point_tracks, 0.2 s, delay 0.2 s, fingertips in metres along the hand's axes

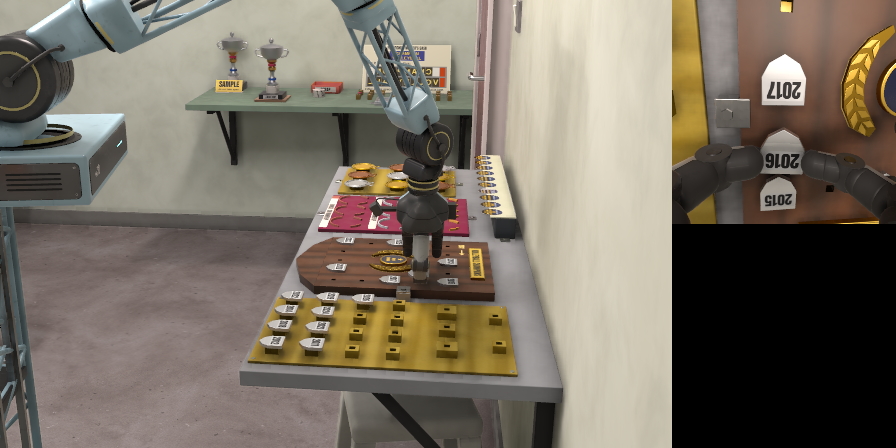R 170 97 1715, 1 91 41, 12 -40 91, 29, tips 0 -29 158, 30 102 173, 0 24 160, -30 102 173. Base. Camera 651, 0 -95 -30
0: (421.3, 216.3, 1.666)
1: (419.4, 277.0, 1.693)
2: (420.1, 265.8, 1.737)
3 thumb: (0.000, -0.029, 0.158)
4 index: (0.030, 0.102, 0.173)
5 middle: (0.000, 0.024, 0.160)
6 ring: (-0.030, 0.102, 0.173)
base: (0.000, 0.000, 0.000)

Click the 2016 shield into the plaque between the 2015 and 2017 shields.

0: (420.7, 218.5, 1.667)
1: (419.2, 277.3, 1.701)
2: (419.8, 269.3, 1.732)
3 thumb: (0.000, -0.026, 0.157)
5 middle: (0.000, 0.021, 0.158)
6 ring: (-0.030, 0.103, 0.172)
